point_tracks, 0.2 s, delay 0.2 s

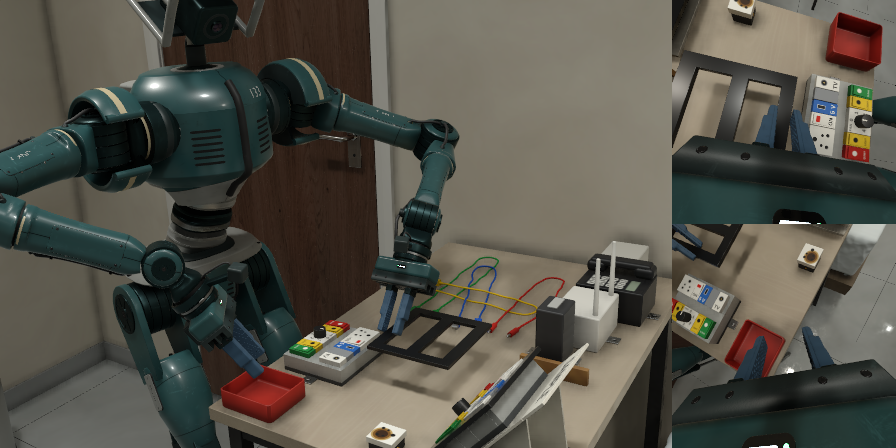R -127 210 1175, 62 73 30, 7 32 -94, 50. L 98 183 1351, -29 93 -22, -82 -13 55, 20. Base. Camera 691, -6 -95 -32
0: (201.9, 304.6, 1.140)
1: (254.3, 347.5, 1.208)
2: (253.0, 369.6, 1.142)
10: (408.0, 262.4, 1.378)
11: (380.3, 323.3, 1.362)
12: (399.4, 327.8, 1.340)
base: (0.000, 0.000, 0.000)

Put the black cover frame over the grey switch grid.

10: (356.4, 257.8, 1.412)
11: (332.8, 318.2, 1.391)
12: (341.8, 320.4, 1.380)
